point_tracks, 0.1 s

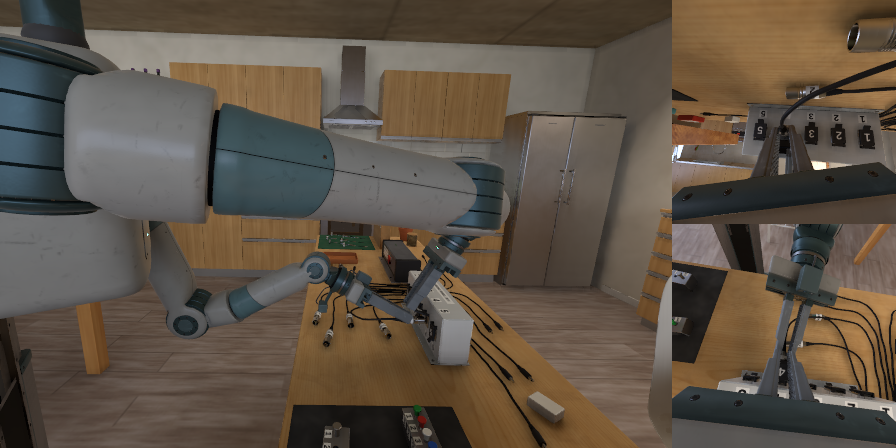R 189 197 754, -51 84 18, -2 -21 98, 14. L 176 234 763, 88 48 2, -2 -1 100, 18. Base. Camera 453, 3 -98 -21
0: (437.3, 262.1, 0.733)
1: (411.9, 304.4, 0.738)
2: (408.4, 298.1, 0.771)
10: (363.0, 292.3, 0.761)
11: (402.4, 312.6, 0.782)
12: (406.1, 317.2, 0.744)
base: (0.000, 0.000, 0.000)

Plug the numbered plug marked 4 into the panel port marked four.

0: (437.5, 262.2, 0.732)
1: (411.9, 304.2, 0.737)
2: (408.8, 298.7, 0.767)
10: (364.6, 292.5, 0.761)
11: (404.7, 313.7, 0.774)
12: (406.7, 316.2, 0.754)
